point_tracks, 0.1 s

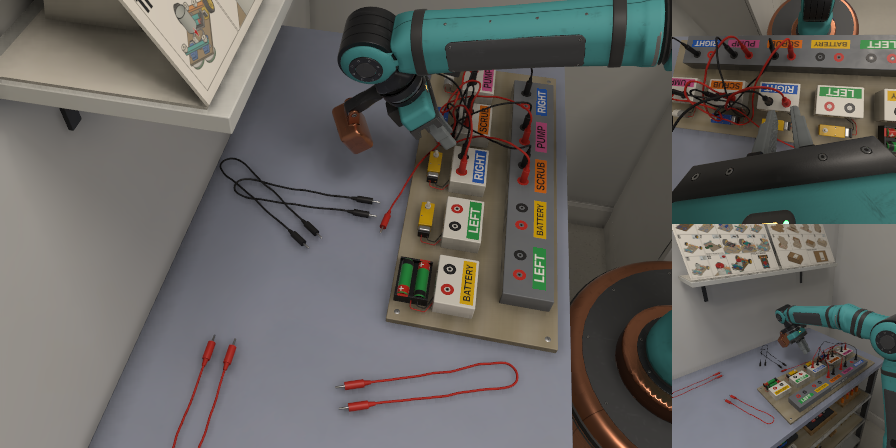R 180 -146 1042, 59 47 66, 9 77 -63, 19. Camera 852, 0 -63 -78
0: (407.2, 89.8, 0.963)
1: (442.3, 126.1, 1.054)
2: (446.9, 142.5, 1.029)

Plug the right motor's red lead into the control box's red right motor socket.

0: (421.4, 69.5, 0.913)
1: (432.7, 114.7, 1.020)
2: (443.3, 130.3, 0.997)
